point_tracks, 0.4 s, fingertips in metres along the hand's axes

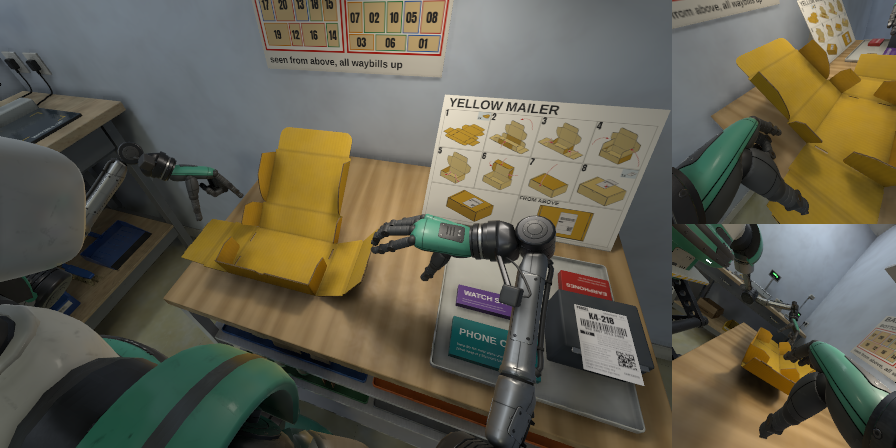R 125 71 589, -42 47 78, -84 -52 -14, 96, tips 15 -12 123, 21 102 126, 4 106 126, -13 107 122, -28 103 103. L -304 -50 804, 36 83 43, -78 52 -34, 72, tips 15 12 123, 16 -105 124, 6 -44 74, -10 -40 66, -21 -39 59. Base. Camera 1392, -9 -67 -73
0: (443.5, 232.2, 0.495)
1: (424.3, 275.1, 0.597)
2: (375.1, 244.5, 0.581)
3 thumb: (0.015, -0.012, 0.123)
4 index: (0.021, 0.102, 0.126)
5 middle: (0.004, 0.106, 0.126)
6 ring: (-0.013, 0.107, 0.122)
7 little: (-0.028, 0.103, 0.103)
10: (192.9, 162.0, 0.752)
11: (202.4, 212.8, 0.788)
12: (234.5, 195.1, 0.820)
13 thumb: (0.015, 0.012, 0.123)
14 index: (0.016, -0.105, 0.124)
15 middle: (0.006, -0.044, 0.074)
16 ring: (-0.010, -0.040, 0.066)
17 little: (-0.021, -0.039, 0.059)
base: (0.000, 0.000, 0.000)

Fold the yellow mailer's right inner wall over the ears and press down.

0: (443.6, 232.3, 0.495)
1: (424.4, 275.2, 0.597)
2: (375.2, 244.6, 0.581)
3 thumb: (0.016, -0.012, 0.123)
4 index: (0.020, 0.106, 0.124)
7 little: (-0.027, 0.104, 0.102)
10: (199.2, 179.0, 0.796)
11: (216.7, 225.7, 0.818)
12: (242.3, 204.4, 0.861)
13 thumb: (0.015, 0.013, 0.123)
14 index: (0.016, -0.106, 0.124)
15 middle: (0.006, -0.043, 0.074)
16 ring: (-0.010, -0.040, 0.067)
